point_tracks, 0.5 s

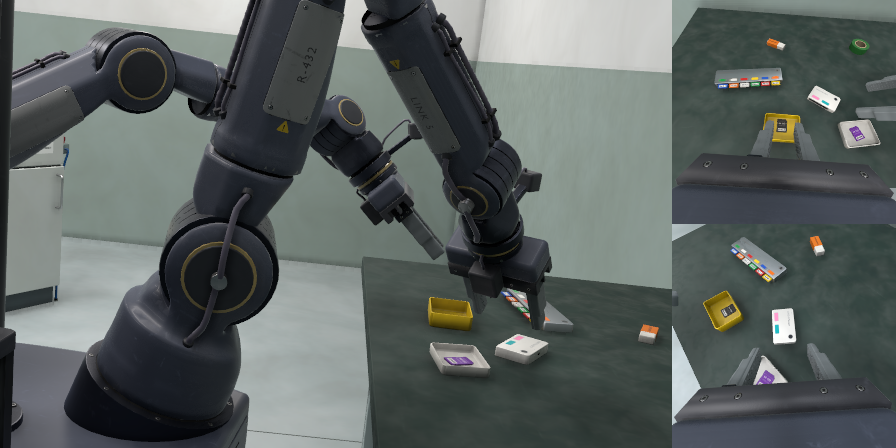R 214 107 1044, 26 70 67, 82 20 -53, 66. L 140 32 1207, 64 77 10, -8 19 -98, 28. Camera 365, 11 -97 -20
0: (494.2, 242.8, 0.964)
1: (475.4, 300.3, 1.067)
2: (540.3, 318.0, 1.021)
10: (379.9, 181.2, 1.196)
11: (433.4, 249.2, 1.184)
12: (432.2, 242.0, 1.231)

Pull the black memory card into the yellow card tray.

0: (493.6, 241.6, 0.958)
1: (474.5, 299.7, 1.061)
2: (539.7, 317.5, 1.015)
10: (378.1, 176.5, 1.196)
11: (431.3, 244.7, 1.184)
12: (430.3, 237.7, 1.231)
